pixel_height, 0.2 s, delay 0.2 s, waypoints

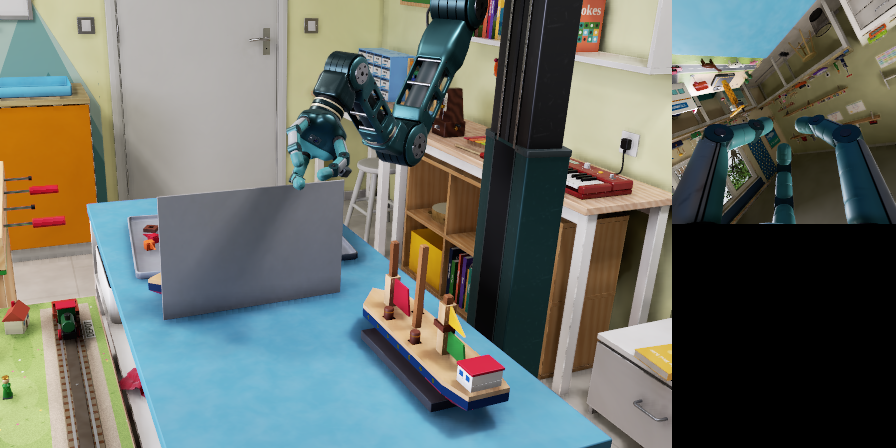R -36 311 1113, -12 34 -93, 47 -81 -35, 32, tips 0 -24 152, 21 12 152, -21 12 153. Base. Camera 624, 1 34 94, 100 -3 0

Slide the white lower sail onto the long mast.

R252154317481552468499t500500500i499499500m500500500 B500500500
